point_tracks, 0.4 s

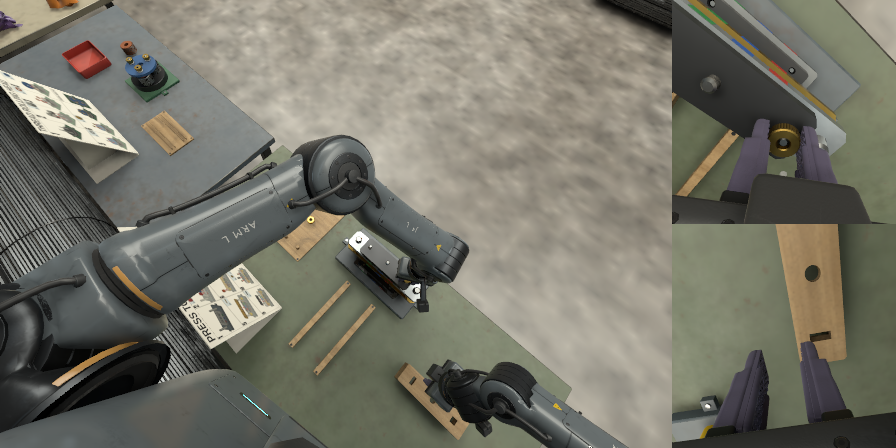R 258 404 709, 0 36 93, -69 68 -26, 29. L 207 156 778, 0 36 93, 97 23 -9, 26. Base. Camera 939, 0 -36 -93
0: (451.1, 385.8, 0.597)
1: (438.5, 369.0, 0.715)
2: (427.4, 384.4, 0.703)
10: (418.6, 268.6, 0.666)
11: (414.5, 279.2, 0.776)
12: (398.7, 275.2, 0.780)
base: (0.000, 0.000, 0.000)

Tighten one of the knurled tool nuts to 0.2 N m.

10: (418.7, 268.6, 0.666)
11: (417.2, 278.6, 0.777)
12: (396.0, 275.7, 0.780)
